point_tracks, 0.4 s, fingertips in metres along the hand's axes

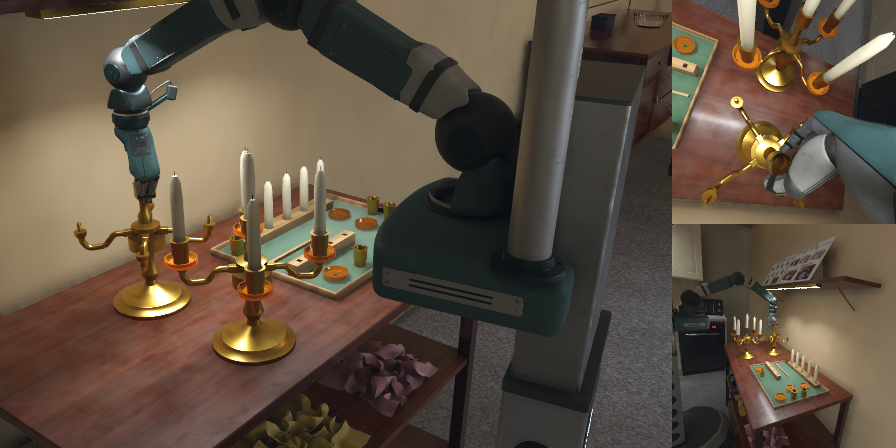R -370 -70 1384, -28 51 81, 35 84 -41, 22, tips 15 21 125, 15 73 126, 6 44 74. Base. Camera 1503, 2 -92 -40
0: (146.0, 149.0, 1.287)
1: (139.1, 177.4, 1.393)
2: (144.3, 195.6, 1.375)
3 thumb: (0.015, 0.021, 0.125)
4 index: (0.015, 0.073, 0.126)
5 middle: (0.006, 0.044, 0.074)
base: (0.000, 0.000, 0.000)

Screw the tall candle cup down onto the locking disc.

0: (138.2, 149.9, 1.282)
1: (140.8, 180.9, 1.390)
2: (142.0, 192.3, 1.378)
3 thumb: (0.016, 0.031, 0.123)
4 index: (0.017, 0.061, 0.123)
5 middle: (0.006, 0.044, 0.069)
